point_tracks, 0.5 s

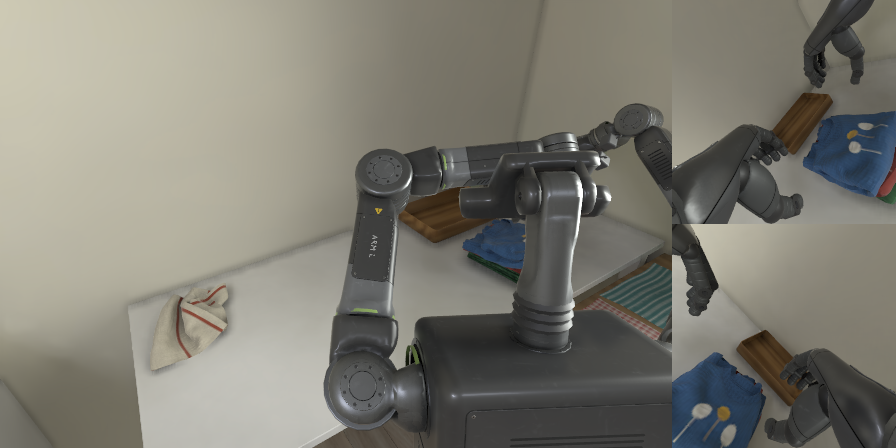R 543 -111 977, -8 78 62, -70 -48 52, 55, tips 15 12 124, 21 82 125, 4 82 125, -13 82 122, -28 85 109. L 393 -38 867, 3 75 66, 9 66 -75, 55, tips 15 -12 124, 21 -82 125, 4 -82 125, -12 -82 122, -27 -84 109. Base. Camera 675, -5 -86 -51
0: (568.5, 136.6, 0.903)
1: (561.9, 186.2, 0.958)
2: (532.7, 173.7, 0.997)
3: (0.015, 0.012, 0.124)
4: (0.021, 0.082, 0.125)
5: (0.004, 0.082, 0.125)
6: (-0.013, 0.082, 0.122)
7: (-0.028, 0.085, 0.109)
10: (523.5, 161.1, 0.787)
11: (515.3, 217.0, 0.839)
12: (501.1, 196.5, 0.895)
13: (0.015, -0.012, 0.124)
14: (0.021, -0.082, 0.125)
15: (0.004, -0.082, 0.125)
16: (-0.012, -0.082, 0.122)
17: (-0.027, -0.084, 0.109)
base: (0.000, 0.000, 0.000)

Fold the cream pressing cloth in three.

0: (567.7, 136.6, 0.904)
1: (561.3, 186.1, 0.958)
2: (532.2, 173.7, 0.998)
3: (0.015, 0.011, 0.124)
6: (-0.013, 0.083, 0.122)
7: (-0.027, 0.085, 0.109)
10: (522.7, 161.1, 0.788)
11: (514.6, 217.0, 0.839)
12: (500.4, 196.4, 0.895)
13: (0.015, -0.011, 0.124)
base: (0.005, 0.022, 0.252)
